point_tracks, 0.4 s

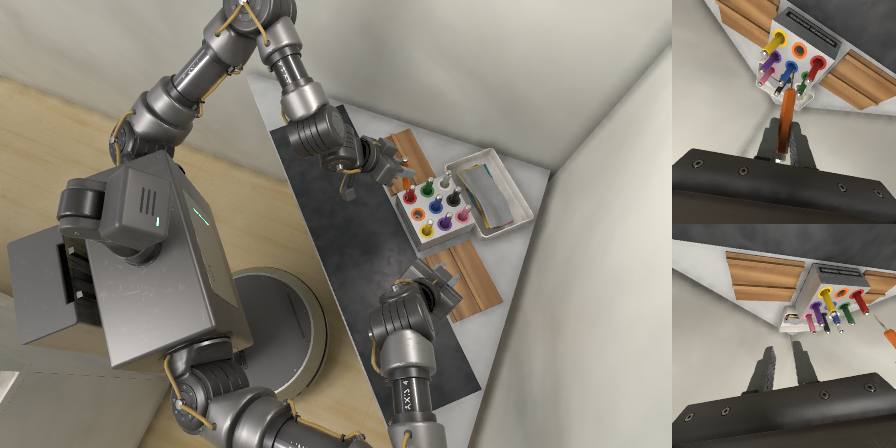R 231 103 929, 55 -22 81, -69 -66 29, 25. L 155 -120 989, 73 12 67, -44 -66 60, 16. Base. Camera 1969, -6 -35 -93
0: (423.9, 292.2, 0.832)
1: (454.7, 280.1, 0.922)
2: (438.2, 265.1, 0.935)
10: (367.9, 157.2, 0.909)
11: (400.8, 164.1, 1.000)
12: (409.5, 173.7, 0.979)
base: (0.000, 0.000, 0.000)

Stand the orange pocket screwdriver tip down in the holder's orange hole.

0: (423.8, 292.2, 0.832)
1: (454.6, 280.1, 0.922)
2: (438.1, 265.0, 0.936)
10: (377.5, 166.8, 0.902)
11: (412.2, 173.1, 0.988)
12: (416.9, 184.2, 0.974)
